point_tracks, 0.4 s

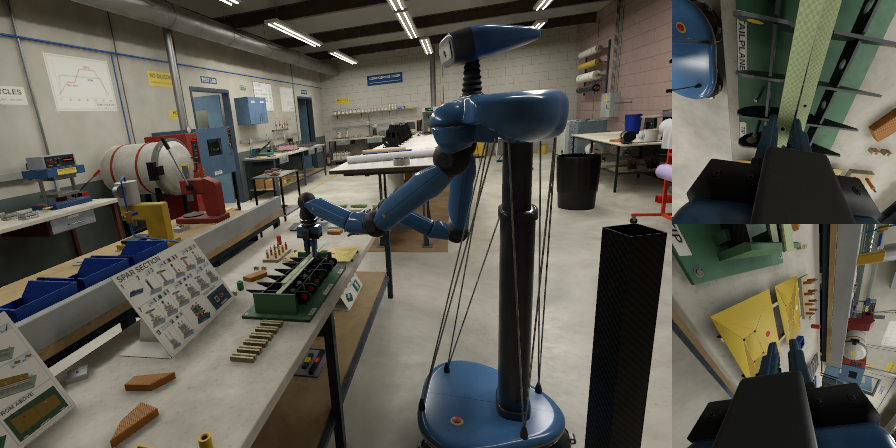R 60 36 1866, -72 50 48, -59 -80 -6, 16. L -103 124 1660, 6 96 27, -95 -2 30, 19. Base. Camera 1434, -9 -96 -25
0: (367.2, 217.8, 1.808)
1: (350.0, 233.8, 1.867)
2: (345.5, 227.6, 1.865)
10: (308.0, 225.0, 1.628)
11: (306.0, 252.5, 1.666)
12: (314.8, 252.9, 1.655)
base: (0.000, 0.000, 0.000)

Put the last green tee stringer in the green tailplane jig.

0: (370.5, 214.1, 1.850)
1: (357.8, 234.7, 1.896)
2: (352.1, 229.8, 1.898)
10: (307.0, 228.3, 1.617)
11: (307.7, 256.2, 1.649)
12: (312.3, 256.2, 1.644)
